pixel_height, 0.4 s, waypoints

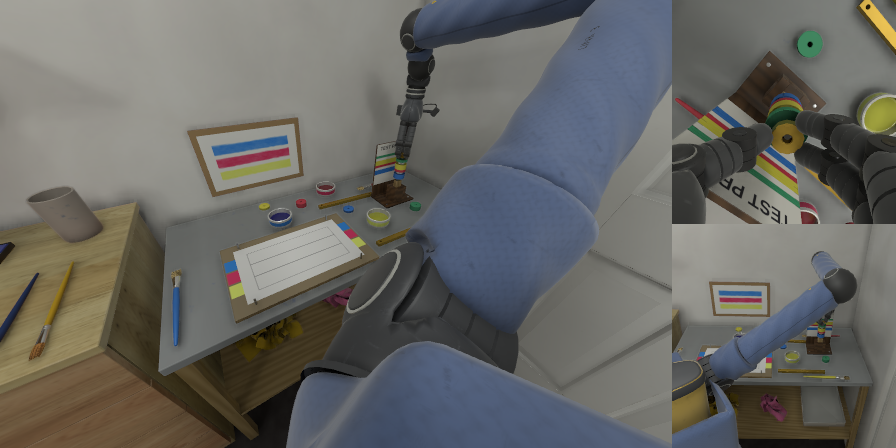R 254 295 832, -2 100 0, -38 0 -92, 18, tips 0 -21 177, 15 19 178, -15 20 177. Base. Head -63 37. Camera 504, 0 61 79, 100 0 0

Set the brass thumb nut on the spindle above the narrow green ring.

R403151208499575500486t500509497i500495499m500492498 B500500500 E501500
